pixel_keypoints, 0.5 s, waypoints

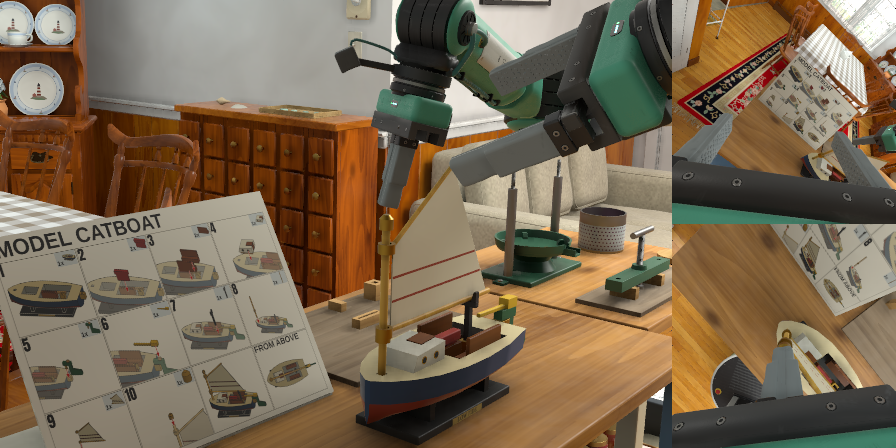R 64 -32 1121, -24 96 14, -34 -22 91, 0. L 110 -74 668, -75 29 59, 34 -60 73, 110. Camera 527, 2 -97 -23

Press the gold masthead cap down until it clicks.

R555316492556471499547465503 L814241500673276500632419500
